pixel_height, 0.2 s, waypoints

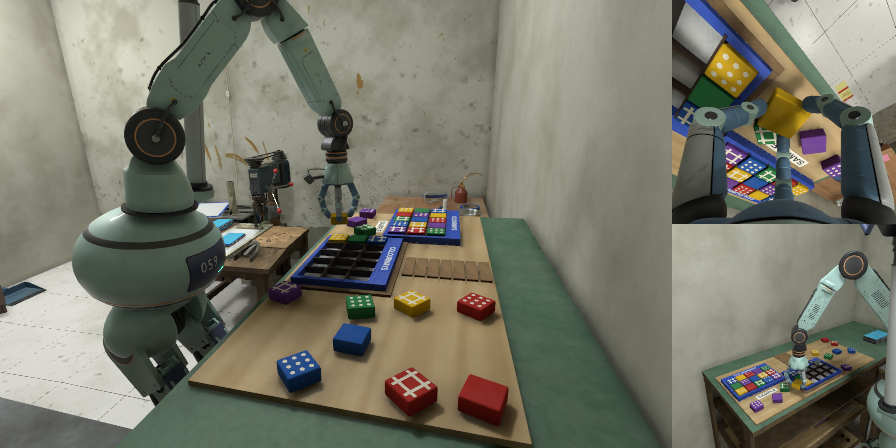R -4 288 1042, 0 100 0, 1 0 100, 48, tips 0 -30 145, 29 15 146, -29 16 146. Base. Camera 366, -1 29 96, 100 5 0

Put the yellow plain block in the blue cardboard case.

R345213089500507500485t500512496i480491492m520490492
